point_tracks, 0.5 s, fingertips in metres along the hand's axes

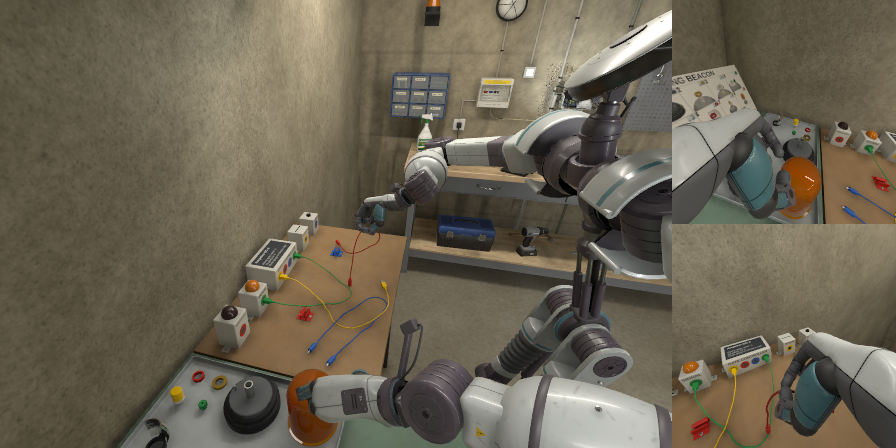R 88 27 1142, -45 88 18, -50 -41 76, 0, tips 25 47 133, 28 65 136, 9 56 79. L -8 312 640, -14 37 92, 97 -12 20, 11, tips 24 -36 133, 26 -81 135, 8 -54 93. Base. Camera 803, -1 -87 -49
0: (377.6, 199.7, 1.121)
1: (362.7, 232.3, 1.135)
2: (359.4, 229.8, 1.150)
3 thumb: (0.025, 0.047, 0.133)
4 index: (0.028, 0.065, 0.136)
5 middle: (0.009, 0.056, 0.079)
10: (340.9, 392.4, 0.530)
11: (339.0, 384.7, 0.643)
12: (323.0, 388.4, 0.637)
13 thumb: (0.024, -0.036, 0.133)
14 index: (0.026, -0.081, 0.135)
15 middle: (0.008, -0.054, 0.093)
base: (0.000, 0.000, 0.000)

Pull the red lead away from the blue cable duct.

0: (376.8, 196.0, 1.156)
1: (366.8, 229.5, 1.158)
2: (362.2, 227.6, 1.170)
3 thumb: (0.026, 0.059, 0.127)
4 index: (0.030, 0.053, 0.128)
10: (341.1, 392.0, 0.530)
11: (339.1, 384.6, 0.644)
12: (323.1, 388.3, 0.637)
14 index: (0.025, -0.082, 0.135)
15 middle: (0.008, -0.055, 0.092)
